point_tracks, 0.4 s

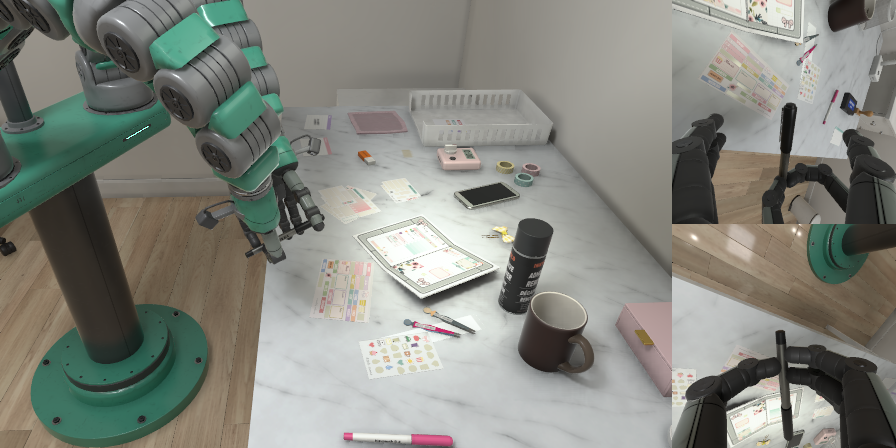R -113 37 805, 2 60 80, -51 -68 53, 3, tips 0 -11 129, 12 8 131, -12 9 130. L -53 3 825, 38 93 5, 32 -9 -94, 126, tips 0 75 146, 12 -73 147, -12 -73 147. Camera 1364, 1 -82 -58
0: (253.0, 197.6, 0.710)
1: (267.5, 251.1, 0.799)
2: (261.3, 241.2, 0.811)
3: (0.000, -0.011, 0.129)
4: (0.012, 0.008, 0.131)
5: (-0.012, 0.009, 0.130)
10: (274.6, 156.4, 0.819)
11: (315.5, 220.8, 0.756)
12: (291.7, 228.2, 0.894)
13: (0.000, 0.075, 0.146)
14: (0.012, -0.073, 0.147)
15: (-0.012, -0.073, 0.147)

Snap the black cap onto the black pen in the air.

0: (252.1, 197.9, 0.709)
1: (267.3, 250.5, 0.800)
2: (261.6, 241.8, 0.810)
3: (0.000, 0.004, 0.118)
4: (0.012, -0.006, 0.121)
5: (-0.012, -0.006, 0.120)
10: (278.5, 153.2, 0.822)
11: (311.1, 219.7, 0.766)
12: (293.2, 226.2, 0.881)
13: (0.000, 0.059, 0.146)
14: (0.012, -0.056, 0.147)
15: (-0.012, -0.056, 0.147)
